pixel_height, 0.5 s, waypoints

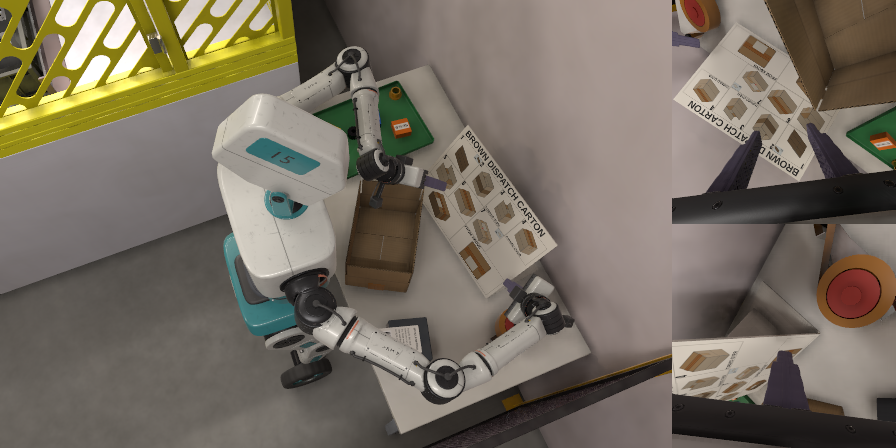R 457 1508 446, -6 83 56, -54 44 -71, 0. L 235 1370 688, 63 75 19, -73 50 46, 70. Base. Camera 1664, -1 92 38, 100 1 0

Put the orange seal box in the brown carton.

R493288160477441479500 L417150212488466527504 B501500500
